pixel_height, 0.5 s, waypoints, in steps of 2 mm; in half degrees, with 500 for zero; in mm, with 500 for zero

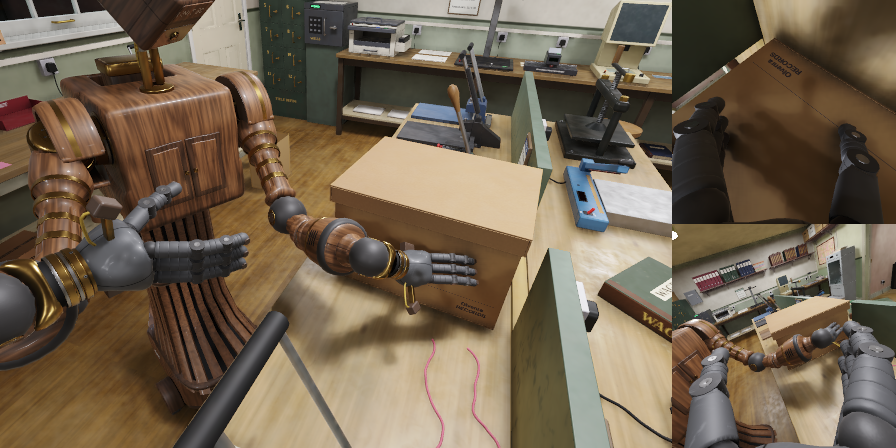R -172 293 431, 65 3 76, 73 24 -64, 126, tips 0 -75 145, 23 74 147, 0 74 147, -23 74 147. L 256 583 655, 77 52 36, -63 64 43, 126, tips 0 75 145, 23 -74 147, 0 -73 147, -23 -75 146. Camera 1506, 2 56 83, 100 -3 0

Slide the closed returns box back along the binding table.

R201219607t500500500i500500500m500499500r500500500 L443260461501502500500t500501500i500500500m500500500r500502502
